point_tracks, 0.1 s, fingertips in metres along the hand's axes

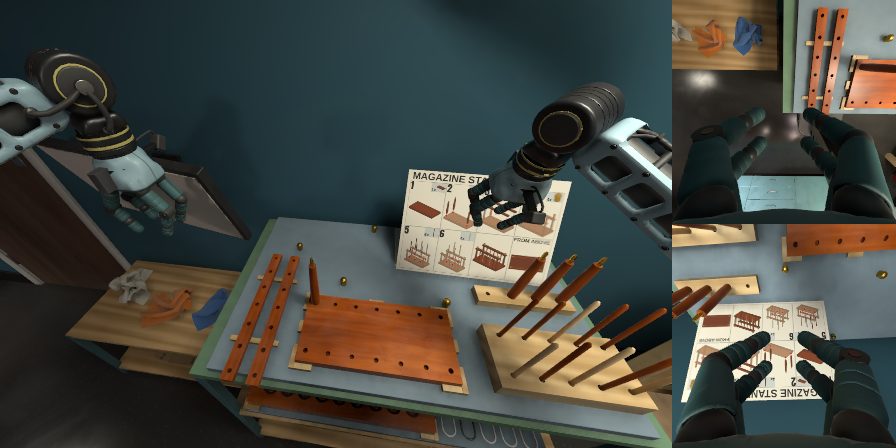R 309 -18 500, 5 51 86, -98 -13 13, 27, tips 19 -22 131, 19 22 131, -19 22 131, -19 -21 131. L -317 -5 445, 0 75 66, 99 9 -10, 39, tips 19 27 131, 19 -27 131, -19 -27 131, -19 27 131. Base. Head 7 41. Camera 1416, 0 -75 -66
0: (525.3, 173.2, 0.397)
1: (501.4, 215.5, 0.497)
2: (476.5, 212.7, 0.503)
3 thumb: (0.019, -0.022, 0.131)
4 index: (0.019, 0.022, 0.131)
5 middle: (-0.019, 0.022, 0.131)
6 ring: (-0.019, -0.021, 0.131)
10: (119.4, 158.2, 0.366)
11: (172.9, 221.4, 0.443)
12: (142.8, 218.7, 0.448)
13 thumb: (0.019, 0.027, 0.131)
14 index: (0.019, -0.027, 0.131)
15 middle: (-0.019, -0.027, 0.131)
16 ring: (-0.019, 0.027, 0.131)
base: (0.000, 0.000, 0.000)
head: (0.130, 0.716)

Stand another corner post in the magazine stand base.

0: (563.3, 173.3, 0.400)
1: (535.4, 216.5, 0.497)
2: (509.1, 212.2, 0.507)
6 ring: (-0.019, -0.022, 0.131)
10: (119.4, 158.3, 0.366)
11: (173.1, 221.5, 0.443)
12: (142.5, 218.7, 0.448)
13 thumb: (0.019, 0.028, 0.131)
14 index: (0.019, -0.028, 0.131)
15 middle: (-0.019, -0.028, 0.131)
16 ring: (-0.019, 0.028, 0.131)
